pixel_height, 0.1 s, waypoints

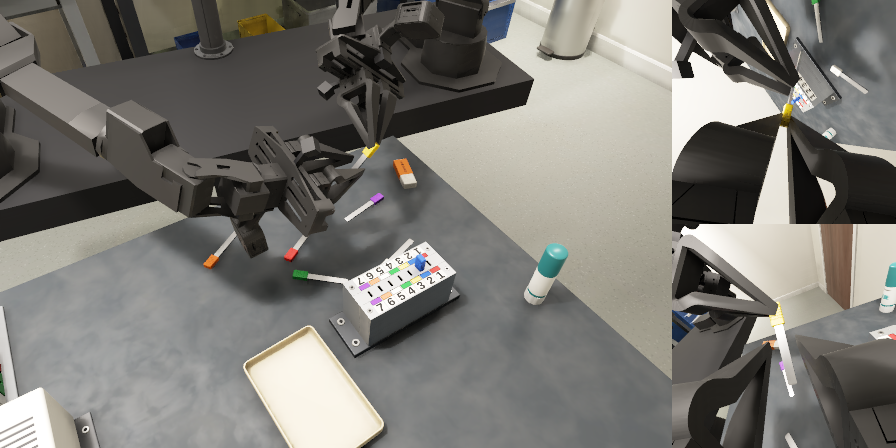R 15 399 463, 79 32 52, 52 11 -85, 24. L 45 370 485, 13 46 -88, 60 66 44, 6. Camera 534, 0 74 68, 100 1 0

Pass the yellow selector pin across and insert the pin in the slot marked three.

R333173134500500501500 L373137165500500497494
